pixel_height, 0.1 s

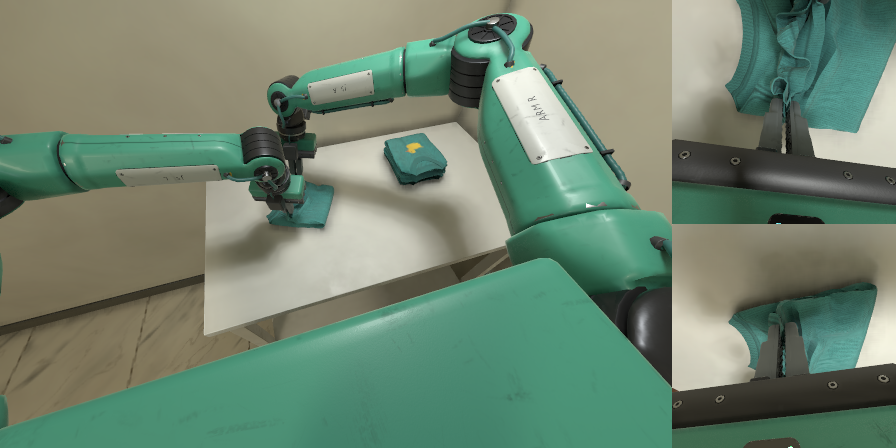R -108 472 484, -2 98 -20, 100 0 -8, 5. L -123 474 376, 2 98 21, 100 0 -9, 5. Camera 530, 0 82 57, 100 0 0

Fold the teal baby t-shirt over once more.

R298173069500500500495 L289204067499500500499
